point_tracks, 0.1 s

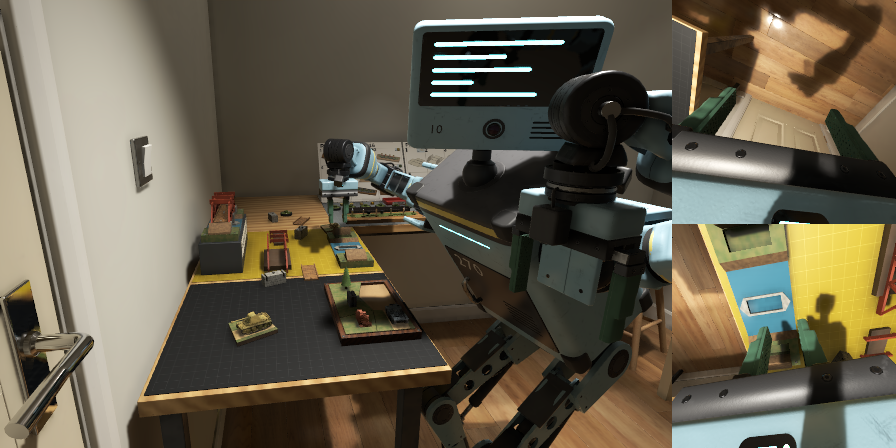R 6 -17 1262, -1 96 27, -97 5 -23, 33. L 251 88 457, 0 96 28, 36 26 -89, 110. Base. Camera 442, 0 -96 -28
0: (337.4, 179.2, 1.230)
1: (345.2, 217.2, 1.268)
2: (328.6, 218.1, 1.256)
10: (577.2, 197.0, 0.423)
11: (615.6, 330.7, 0.399)
12: (514.9, 279.3, 0.515)
base: (0.000, 0.000, 0.000)

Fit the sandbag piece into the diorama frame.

0: (335.8, 176.3, 1.278)
1: (343.6, 213.7, 1.308)
2: (327.1, 213.2, 1.312)
10: (577.1, 197.0, 0.423)
11: (615.7, 330.6, 0.399)
12: (515.0, 279.3, 0.515)
